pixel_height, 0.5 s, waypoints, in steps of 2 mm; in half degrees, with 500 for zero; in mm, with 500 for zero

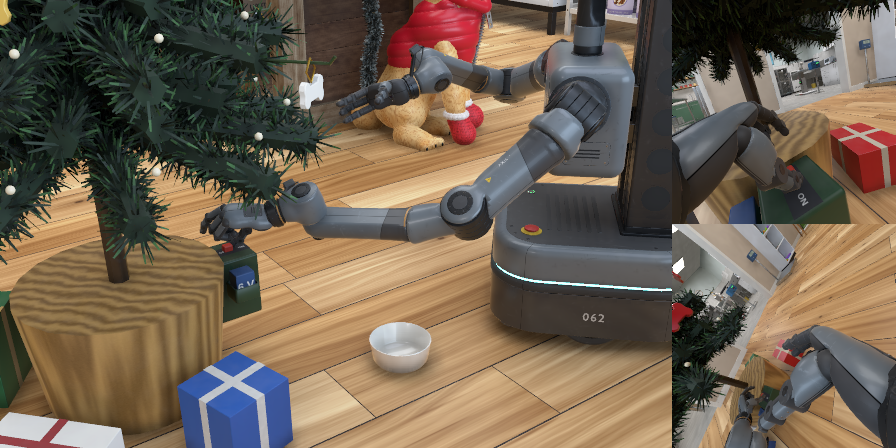R 39 537 1875, -59 14 -80, -75 29 60, 96, tips 17 -13 122, 29 106 124, 6 107 125, -18 107 121. L -290 741 1569, -60 76 25, 79 51 35, 39, tips 17 -8 123, 27 -83 125, 6 -44 75, -13 -40 67. Camera 1030, -2 42 91, 100 4 0

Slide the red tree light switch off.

R359103246 L231234150517489489496t500497500i500501500m500500500r500500500
